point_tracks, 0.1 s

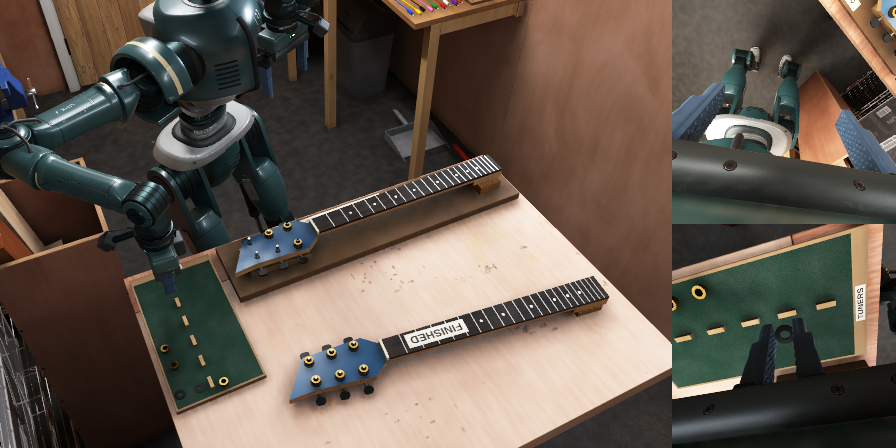R -321 112 1270, -1 70 71, -43 -65 63, 18. L -106 -308 1398, 0 70 72, -55 60 -58, 110. Base. Camera 2036, 0 -70 -72
0: (155.4, 238.8, 1.184)
1: (169.7, 288.7, 1.258)
2: (164.4, 274.8, 1.282)
10: (281.3, 24.8, 1.312)
11: (265.5, 91.6, 1.361)
12: (302.5, 62.6, 1.436)
base: (0.000, 0.000, 0.000)

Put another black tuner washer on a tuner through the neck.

0: (179.1, 226.5, 1.189)
1: (191.4, 275.2, 1.266)
2: (186.8, 264.2, 1.284)
10: (281.5, 24.9, 1.312)
11: (265.7, 91.7, 1.360)
12: (302.6, 62.7, 1.436)
